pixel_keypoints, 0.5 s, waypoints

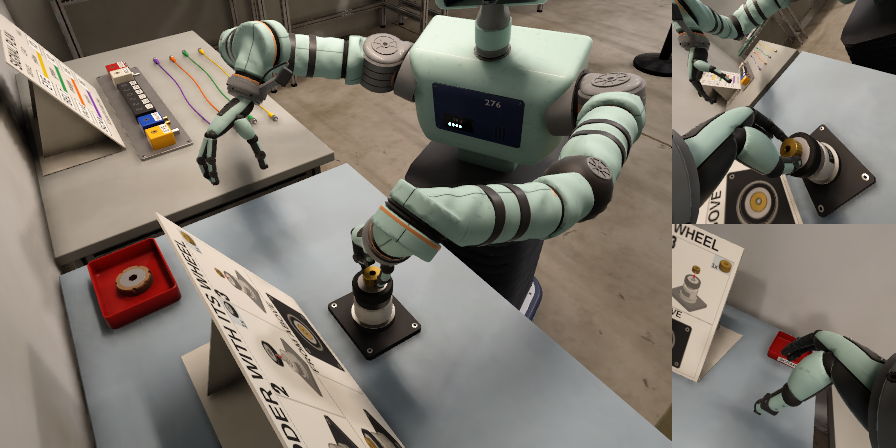R -159 -88 794, 23 92 31, -89 33 -31, 70, tips 13 -2 105, 18 81 106, 4 81 106. L 53 72 699, 6 75 66, 53 53 -66, 13, tips 13 -22 104, 13 -58 105, 5 -38 53. Base. Camera 619, -6 -75 -65

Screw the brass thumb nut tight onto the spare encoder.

R380309500430406500375432499t500500500i500500500m500500500 L535476500546581501526564498t500501500i500499500m500500501 B500500500
